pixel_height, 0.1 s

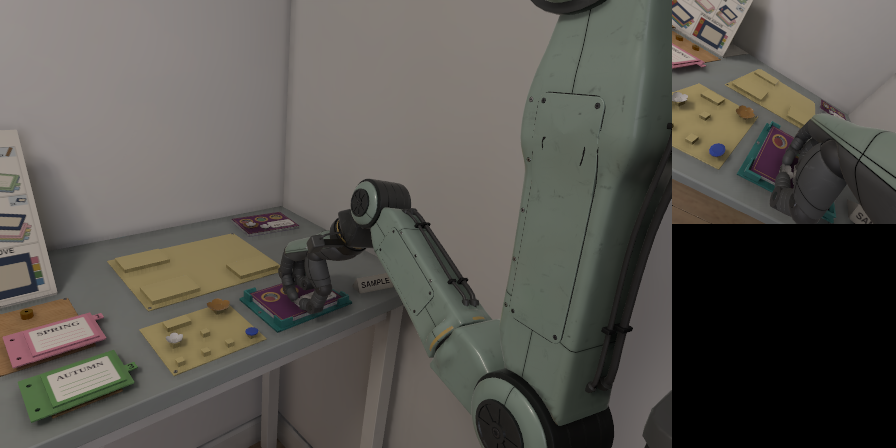R -30 445 723, -10 99 -5, -60 -2 80, 5, tips 22 38 128, 24 72 130, 8 53 83, -13 49 73. Base. Camera 461, 3 37 93, 100 -8 0

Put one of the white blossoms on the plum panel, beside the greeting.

R299306011502499495498t500501500i500498499m500500500r500500501 B500500500
